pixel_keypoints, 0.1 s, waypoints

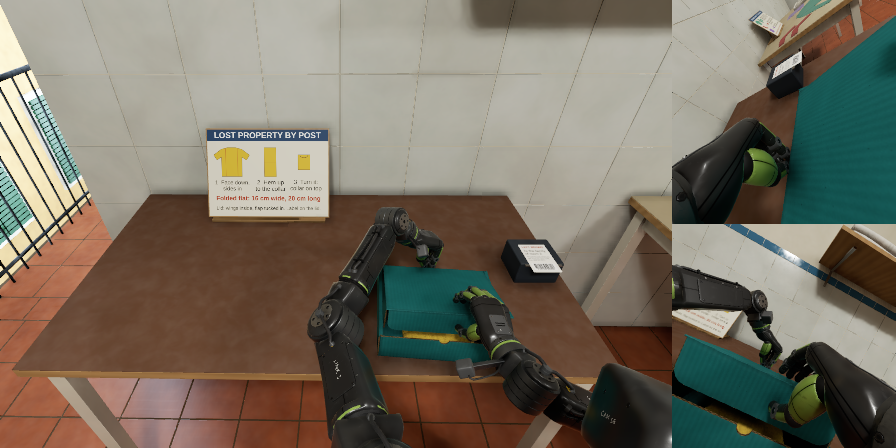R 269 195 800, -20 19 96, 8 -98 20, 43, tips 15 18 124, 21 76 126, 4 76 126, -13 77 122, -28 79 109. L 252 118 1018, 9 77 63, -91 33 -27, 0, tips 13 -44 123, 22 -52 126, 3 -51 126, -12 -51 122, -28 -53 109. Base. Camera 1572, -1 -80 -60

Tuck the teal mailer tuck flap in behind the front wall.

R654637511621654508621614508t499503500i500499500m500499500r500500500l500499500 L593514501586566500594560502t501498500i499503499m500500500r500500500l500500500 B500500500
